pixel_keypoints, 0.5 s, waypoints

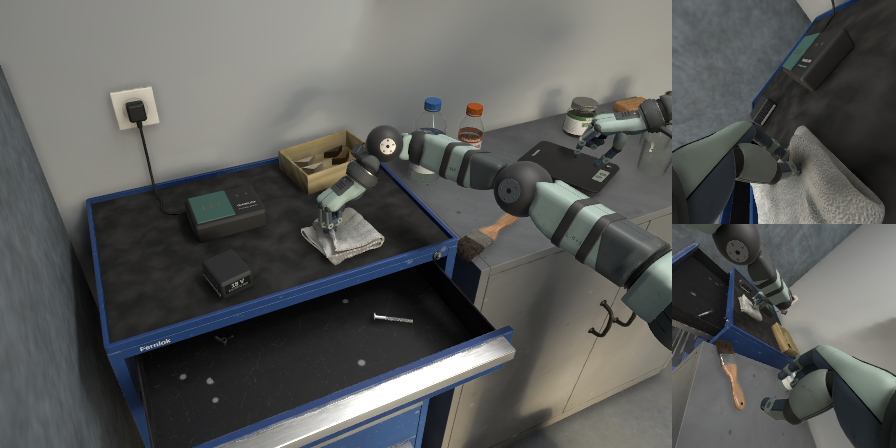R 504 -132 1051, -31 70 64, -92 -39 -1, 18, tips 13 18 104, 13 61 106, 5 37 63, -8 34 55. L -13 7 1062, -8 82 56, 87 -22 44, 0, tips 13 -32 106, 14 -46 106, 6 -37 57, -8 -34 52. Camera 806, 0 -79 -61

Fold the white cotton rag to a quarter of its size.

Rt500500500i500500500m500500499r500500500 L497419494497496494488500494t502477491i503521491m500500496r500499497
